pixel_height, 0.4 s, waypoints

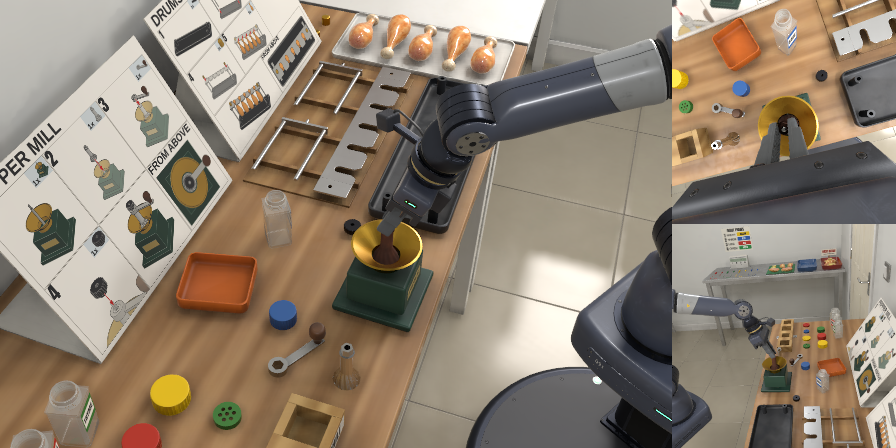R 78 819 830, -37 92 15, 37 0 93, 14. Camera 976, 0 70 71, 100 0 0

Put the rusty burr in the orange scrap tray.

R387163264500500500486
